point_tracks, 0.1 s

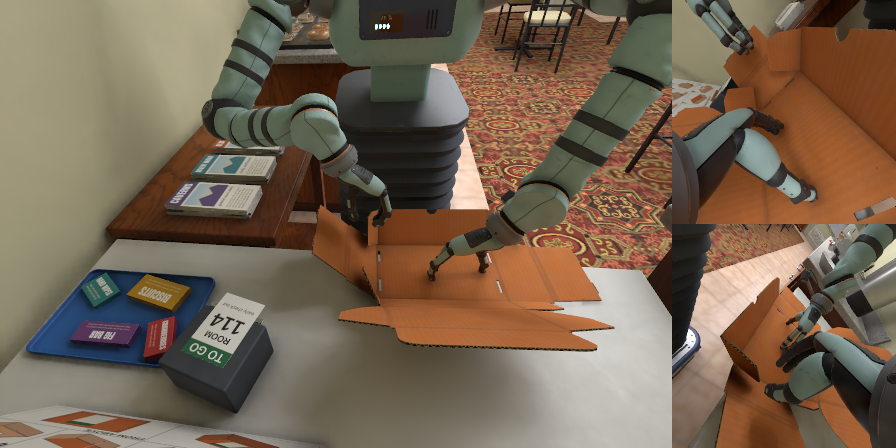R 57 -14 669, -3 77 63, 96 20 -19, 27, tips 13 20 104, 18 58 105, 4 60 105. L 235 92 684, 2 76 65, 100 -7 4, 81, tips 13 10 102, 18 -89 104, 4 -90 105. Base. Camera 1324, -6 -75 -66
0: (371.0, 159.6, 0.593)
1: (352.9, 213.4, 0.673)
2: (376.9, 218.1, 0.664)
3: (0.013, 0.020, 0.104)
4: (0.018, 0.058, 0.105)
5: (0.004, 0.060, 0.105)
10: (470.1, 223.6, 0.606)
11: (481.6, 268.5, 0.686)
12: (430.6, 272.1, 0.682)
13: (0.013, 0.010, 0.102)
14: (0.018, -0.089, 0.104)
15: (0.004, -0.090, 0.105)
base: (0.000, 0.000, 0.000)

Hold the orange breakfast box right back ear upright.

0: (371.6, 175.4, 0.565)
1: (354.3, 228.5, 0.648)
2: (377.7, 231.8, 0.642)
3: (0.013, 0.024, 0.103)
4: (0.018, 0.055, 0.105)
5: (0.004, 0.058, 0.105)
10: (469.4, 227.9, 0.613)
11: (479.0, 271.7, 0.694)
12: (432.7, 275.1, 0.691)
13: (0.012, 0.005, 0.102)
15: (0.005, -0.082, 0.107)
